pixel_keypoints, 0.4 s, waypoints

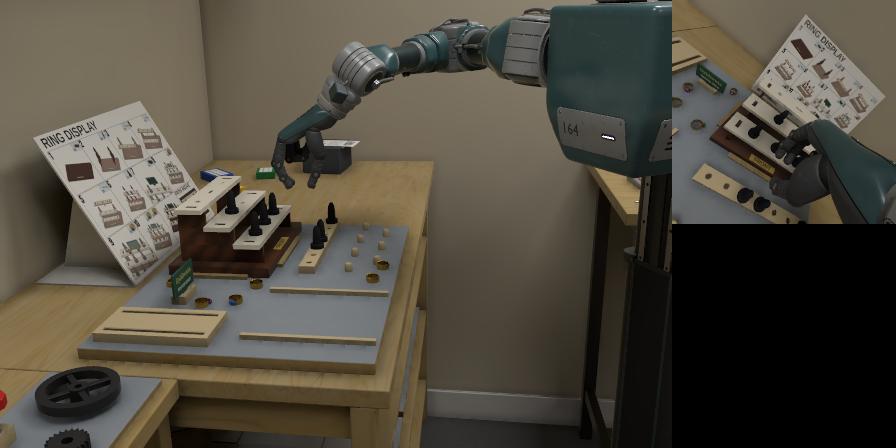R -64 -78 1296, 1 95 31, -99 -4 17, 24, tips 15 27 125, 23 66 125, 6 66 125, -10 40 66, -22 39 60. Base. Camera 478, -4 -95 -30

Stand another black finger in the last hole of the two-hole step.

R478397519491493518471493517t500500500m500499500r500500499l500500500 B500500499
